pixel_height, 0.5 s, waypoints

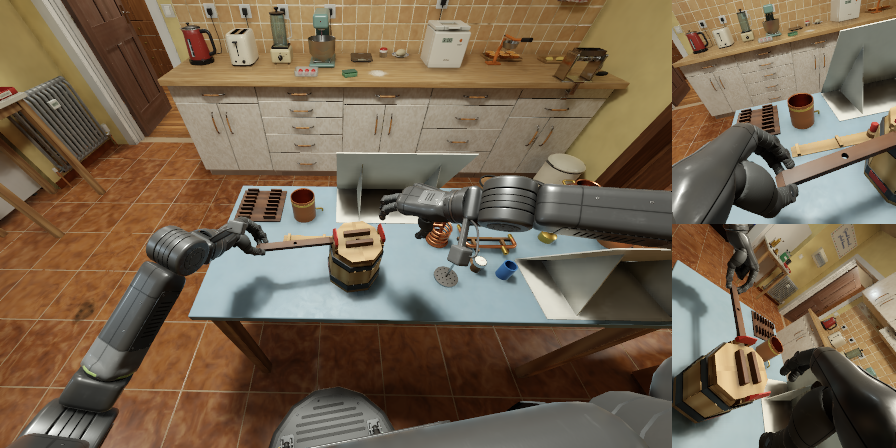R 150 418 377, -5 94 34, -82 -23 52, 73, tips 15 2 124, 24 91 125, 7 91 125, -10 40 66, -22 39 59. L -190 508 382, 43 89 13, 16 7 -98, 14, tips 14 -31 124, 23 -61 125, 5 -60 125, -10 -43 55, -22 -42 51. Base. Head -8 48. Camera 670, 0 74 67, 100 0 0

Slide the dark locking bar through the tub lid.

R401223253500500500501t500500500i500500500m500500500r500500500l501500499 L274244161500500500486t503479492i498508497m500512495r500500500l500500500 B500500500 E499500
